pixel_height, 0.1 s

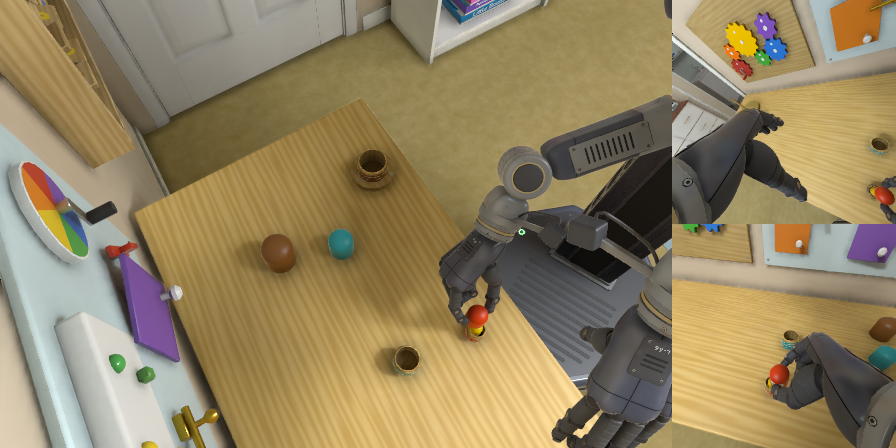R 172 825 212, 22 84 -50, -92 0 -39, 17, tips 15 25 124, 15 69 125, 7 44 64, -10 43 57, -22 41 52. L 228 609 75, -8 100 2, 38 1 92, 96, tips 15 12 123, 21 -106 124, 4 -106 125, -13 -107 122, -28 -104 102. Camera 898, -6 91 41, 100 6 0

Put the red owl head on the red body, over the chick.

R477319063500500500485t500506498i501494499m500500501r500500500l500500500
